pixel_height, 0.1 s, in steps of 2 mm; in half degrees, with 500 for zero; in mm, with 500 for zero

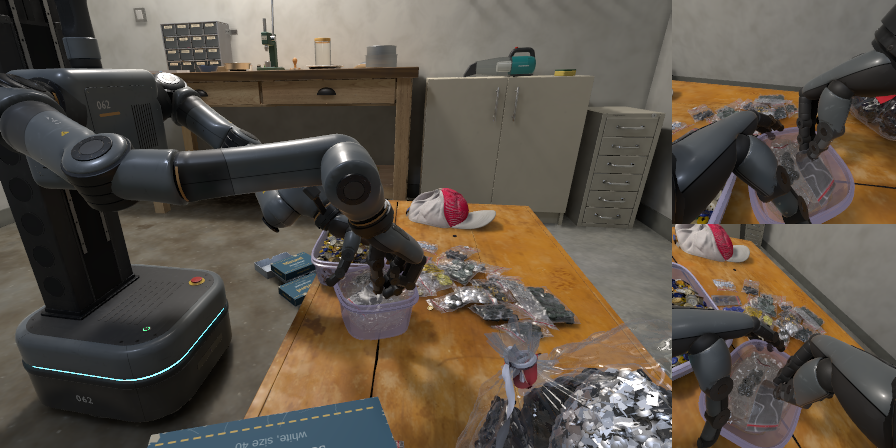R 74 329 546, -20 97 12, 96 17 23, 0, tips 16 38 124, 24 51 125, 6 50 125, -13 40 64. L 61 344 587, 12 77 -62, -98 0 -18, 96, tips 18 31 110, 30 -112 120, 6 -110 123, -18 -106 121. Camera 835, -1 37 93, 100 2 0

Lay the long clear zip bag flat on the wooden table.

R386277259500500500501t501511497i499494498m500495497r500500498 L374281244500500499500t498495503i500504501m500502501r500500500
